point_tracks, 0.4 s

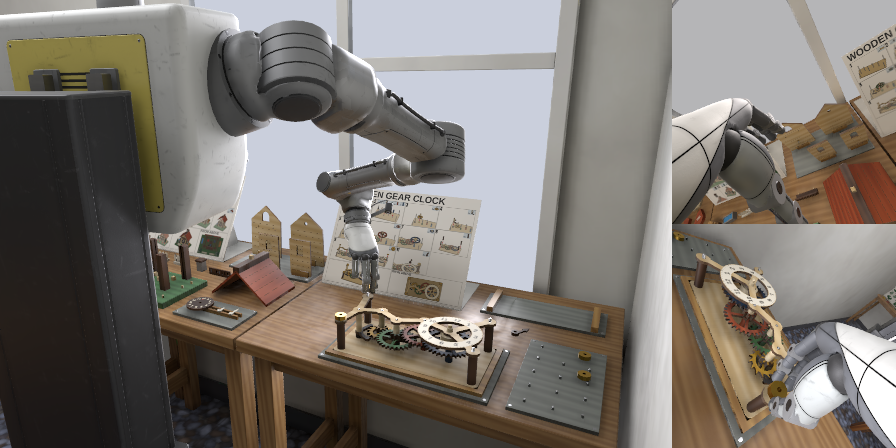R 75 146 1242, 1 96 29, 9 28 -95, 16, tips 16 33 134, 26 66 135, 6 64 135, -11 47 60. L -281 -168 1397, 2 96 29, -33 28 -90, 104, tips 9 10 133, 25 -112 135, 7 -113 135, -11 -113 131. Base. Camera 607, -2 -96 -29
0: (366.8, 236.2, 1.207)
1: (365.4, 281.0, 1.259)
2: (367.7, 287.0, 1.224)
3: (0.016, 0.033, 0.134)
4: (0.026, 0.066, 0.135)
5: (0.006, 0.064, 0.135)
6: (-0.011, 0.047, 0.060)
10: (227.1, 115.0, 1.362)
11: (218.3, 164.4, 1.341)
12: (241.9, 156.7, 1.453)
13: (0.009, 0.010, 0.133)
14: (0.025, -0.112, 0.135)
15: (0.007, -0.113, 0.135)
16: (-0.011, -0.113, 0.131)
base: (0.000, 0.000, 0.000)

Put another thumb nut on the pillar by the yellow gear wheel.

0: (366.3, 237.3, 1.207)
1: (365.5, 283.2, 1.252)
2: (366.8, 286.7, 1.232)
3: (0.017, 0.044, 0.131)
4: (0.024, 0.057, 0.133)
5: (0.006, 0.062, 0.134)
6: (-0.011, 0.046, 0.061)
10: (227.0, 115.0, 1.362)
11: (218.2, 164.5, 1.341)
12: (241.8, 156.7, 1.453)
